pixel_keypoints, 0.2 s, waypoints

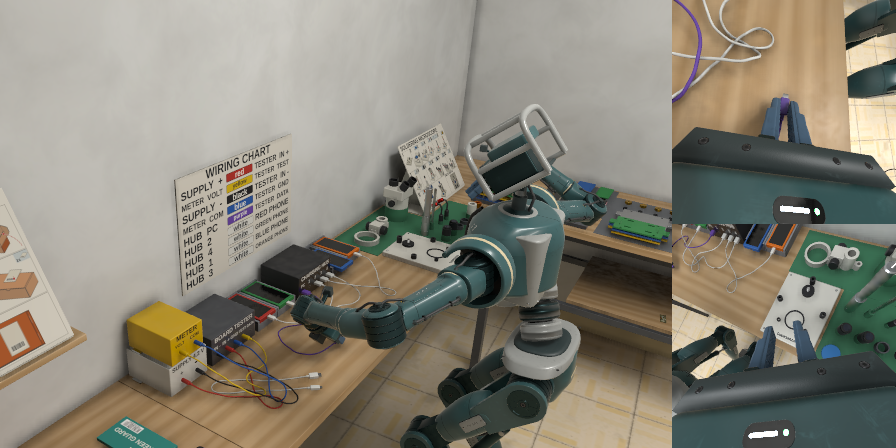R 456 -104 2211, -70 67 26, -7 -42 90, 26. L 6 316 1817, 40 47 79, 77 29 -57, 12. Base. Camera 1087, 4 -90 -43

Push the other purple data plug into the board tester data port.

R660416500 L481631491500656495495653490
